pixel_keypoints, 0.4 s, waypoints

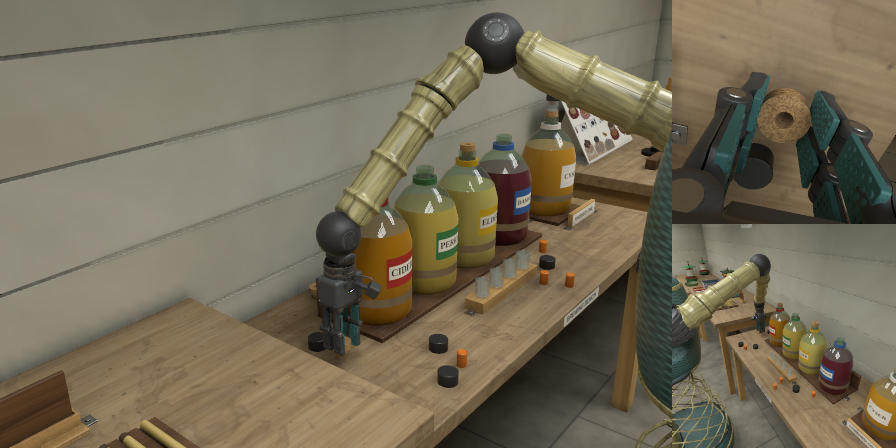R 12 234 1378, 3 93 36, -67 29 -69, 34. Base. Camera 770, -3 -93 -36

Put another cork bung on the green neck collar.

R524489481532567479518578483 B500500500
